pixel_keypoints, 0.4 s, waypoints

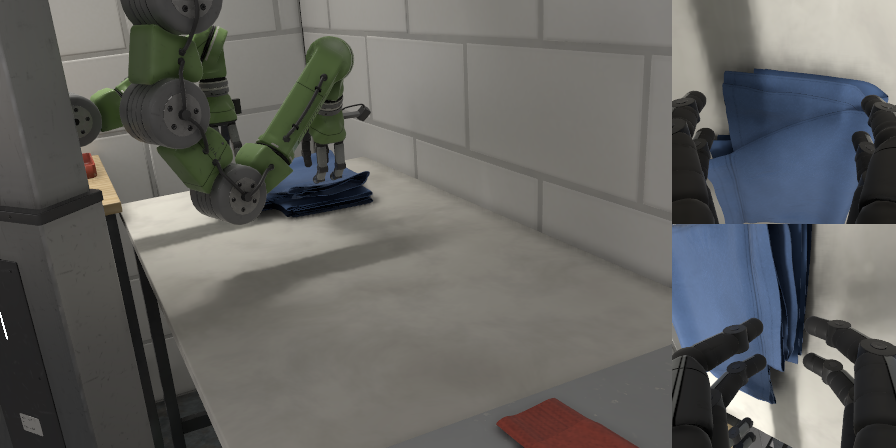R -30 -115 1395, -8 70 71, 36 68 -64, 34, tips 18 -25 146, 18 25 147, -18 25 146, -18 -25 146. L -236 -127 1466, 9 94 33, -35 -28 89, 126, tips 19 74 147, 18 -74 147, -18 -74 147, -18 74 147. Base. Camera 452, -9 -94 -33

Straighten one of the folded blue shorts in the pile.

R490332495482393495492420491i500500500m500500500r500500500 L381327500t500500500i500501500m500500500r500500500 B500500500
